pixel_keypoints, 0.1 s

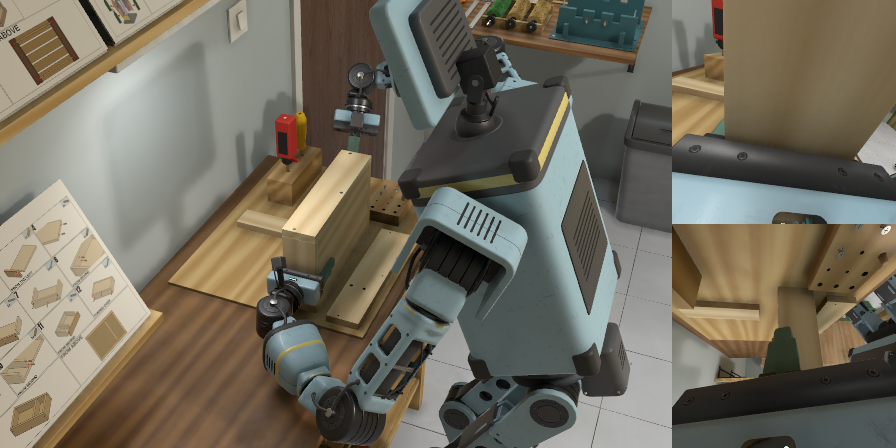R 37 -156 2174, -14 99 -7, 99 14 2, 0. L -52 78 1932, 36 -54 76, 93 21 -29, 75. Base. Camera 1281, 0 -81 -58

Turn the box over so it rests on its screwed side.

R532361506517426502525429500 L454600500494557501458544499 B500500500
